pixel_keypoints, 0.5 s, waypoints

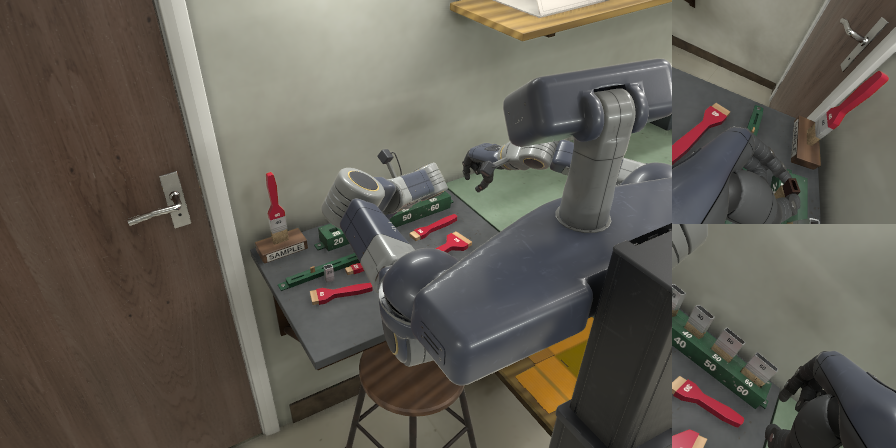R 338 -105 1427, -7 61 79, -50 -71 50, 15, tips 15 26 124, 15 69 125, 6 43 74, -10 40 66, -22 39 59. L 30 -30 1429, -43 -1 90, 67 -67 31, 5, tips 15 -33 124, 16 -60 126, 7 -45 63, -10 -43 56, -22 -41 51. Base. Camera 959, -7 -80 -60

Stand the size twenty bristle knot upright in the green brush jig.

R649383500641444499630427501t500500500i500500500m500501500r500500500l500500500 L516483517500474517495478519t501489496i502510496m500500501r500500500l501501501 B500500500
